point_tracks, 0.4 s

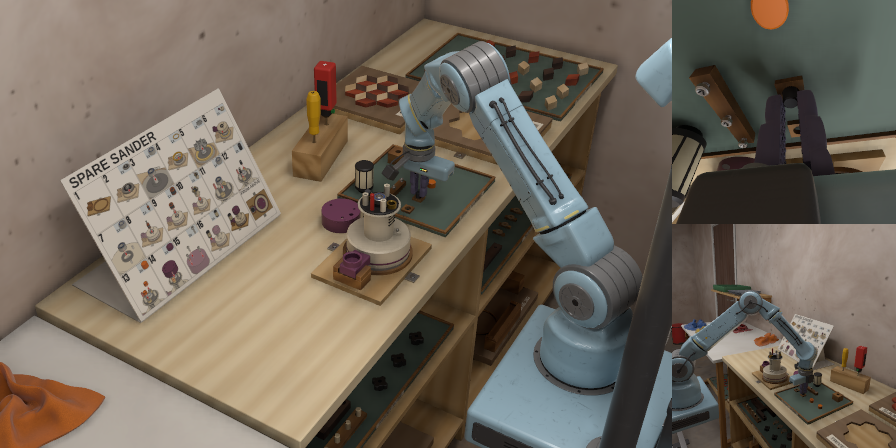R 178 -78 1941, 1 80 60, 84 31 -43, 10. Base. Camera 1948, -1 -80 -60
0: (418.5, 140.8, 1.870)
1: (409.6, 185.7, 1.948)
2: (421.9, 189.8, 1.935)
base: (0.000, 0.000, 0.000)

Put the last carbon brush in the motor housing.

0: (419.0, 133.9, 1.859)
1: (412.2, 180.0, 1.935)
2: (420.3, 182.7, 1.927)
